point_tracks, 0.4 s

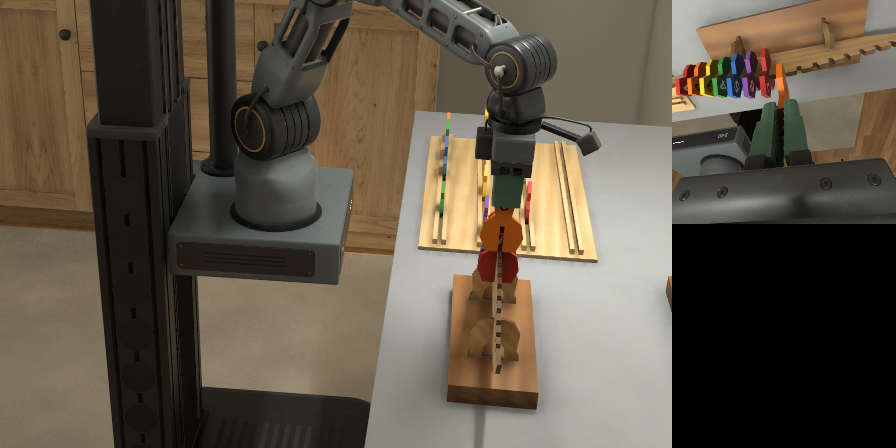R 232 -38 1495, -3 89 46, -12 45 -88, 6. Base. Camera 888, 2 -89 -46
0: (514.6, 112.7, 1.440)
1: (505.4, 191.0, 1.507)
2: (505.7, 199.1, 1.484)
base: (0.000, 0.000, 0.000)

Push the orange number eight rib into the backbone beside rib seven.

0: (512.8, 133.0, 1.454)
1: (504.1, 210.7, 1.517)
2: (504.2, 217.1, 1.500)
